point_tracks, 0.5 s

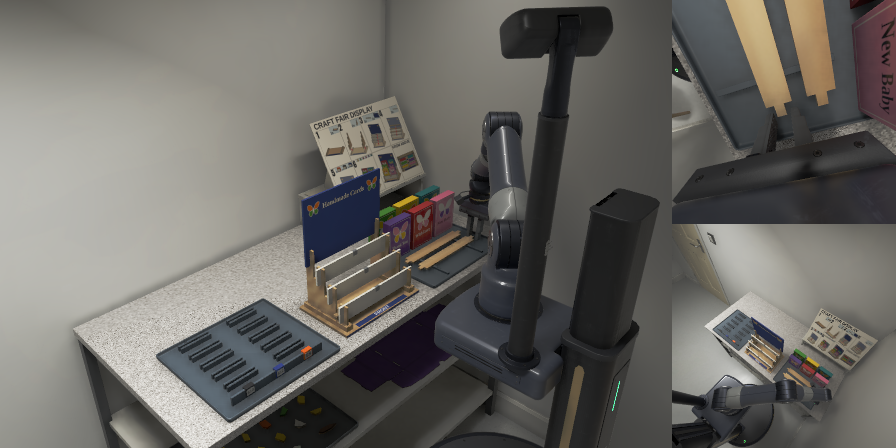R 460 36 2060, -5 92 40, -70 -32 64, 23. Base. Camera 1821, -2 -89 -46
0: (477.7, 200.2, 2.013)
1: (478.0, 235.8, 2.047)
2: (467.3, 231.6, 2.074)
base: (0.000, 0.000, 0.000)

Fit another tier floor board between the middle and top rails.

0: (477.6, 200.4, 2.012)
1: (477.1, 235.6, 2.048)
2: (467.9, 232.0, 2.072)
